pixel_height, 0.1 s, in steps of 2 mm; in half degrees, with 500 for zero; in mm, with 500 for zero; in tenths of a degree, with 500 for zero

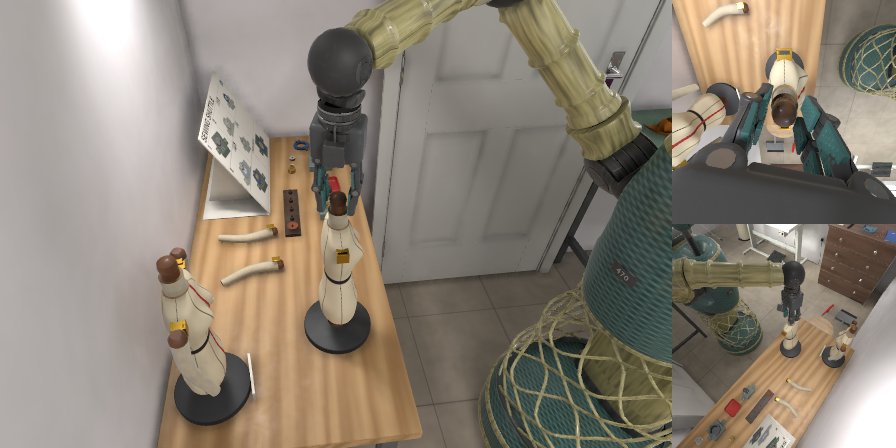R 4 463 579, -1 100 1, 98 1 -17, 38. Base. Camera 1614, 0 67 74, 100 0 0

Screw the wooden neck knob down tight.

R337196576500447500500 B500500500
